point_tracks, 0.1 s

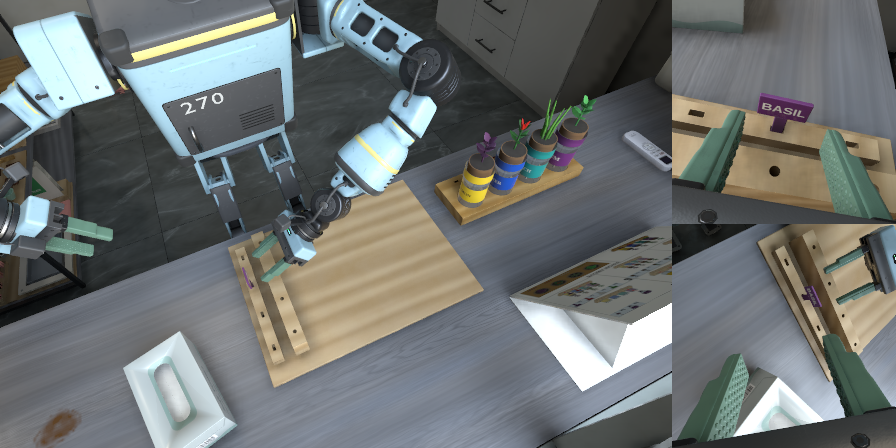R -423 31 702, 59 26 77, 78 -44 -45, 56. L -160 89 878, -72 62 30, -40 -73 55, 56. Base. Camera 841, -7 -58 -81
0: (11.3, 223.0, 0.610)
1: (83.1, 249.6, 0.719)
2: (105.1, 231.6, 0.685)
10: (300.2, 229.9, 0.842)
11: (257.1, 250.2, 0.899)
12: (267.3, 277.6, 0.857)
base: (0.000, 0.000, 0.000)

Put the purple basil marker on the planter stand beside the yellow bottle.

0: (11.4, 222.5, 0.610)
1: (83.3, 249.2, 0.719)
2: (105.3, 231.2, 0.684)
10: (297.8, 231.7, 0.844)
11: (254.9, 251.8, 0.901)
12: (264.9, 279.2, 0.859)
